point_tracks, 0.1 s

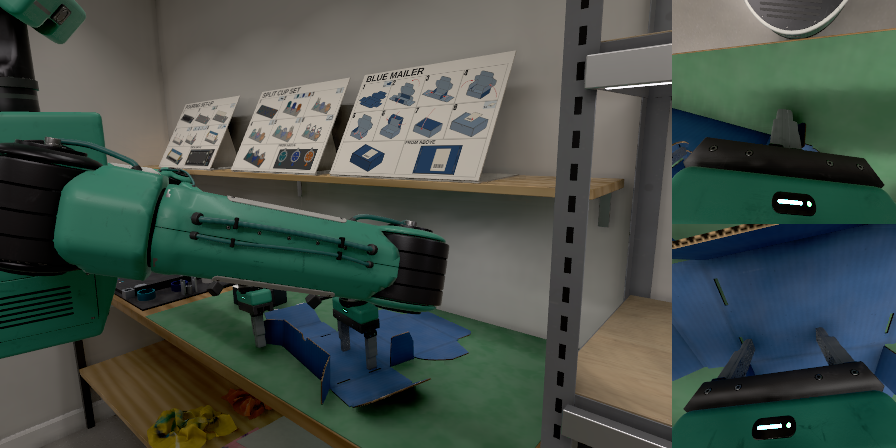R 47 281 967, 7 98 21, -52 -14 84, 89. L -173 270 1026, 14 99 2, -49 5 87, 0. Base. Camera 473, -3 -98 -19
0: (353.3, 300.5, 0.942)
1: (371.8, 362.8, 0.921)
2: (343.4, 343.4, 1.013)
10: (251.8, 288.8, 1.023)
11: (258.0, 339.6, 1.035)
12: (261.0, 341.2, 1.017)
base: (0.000, 0.000, 0.000)

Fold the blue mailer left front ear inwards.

0: (352.1, 306.2, 0.945)
1: (371.6, 368.5, 0.921)
2: (342.8, 349.8, 1.014)
10: (252.1, 289.0, 1.024)
11: (258.3, 339.8, 1.035)
12: (261.3, 341.3, 1.018)
